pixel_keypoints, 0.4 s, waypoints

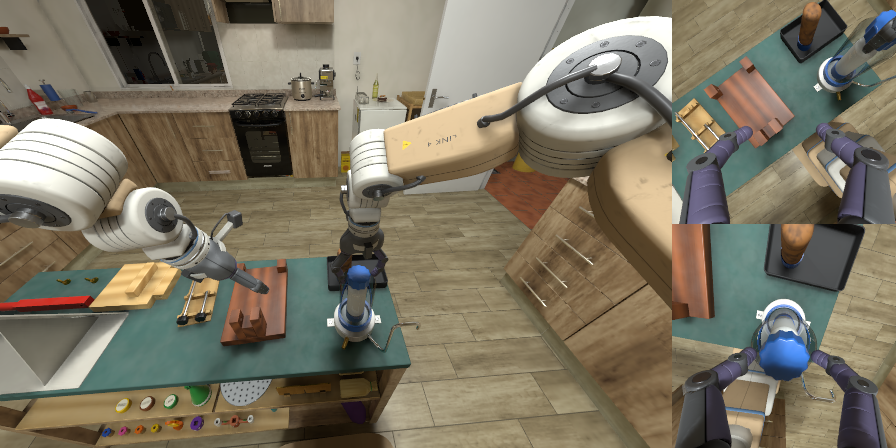R 54 121 531, 0 77 64, 97 -16 18, 63, tips 0 -40 146, 0 40 146. L -183 113 455, 19 50 85, 87 31 -38, 74, tips 0 46 146, 0 -45 146. Base. Camera 652, 0 -77 -64

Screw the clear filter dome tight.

R526519500508578503536570496t500508500i500492501 L370549500426595503395569498t500500500i500500500 B500500500
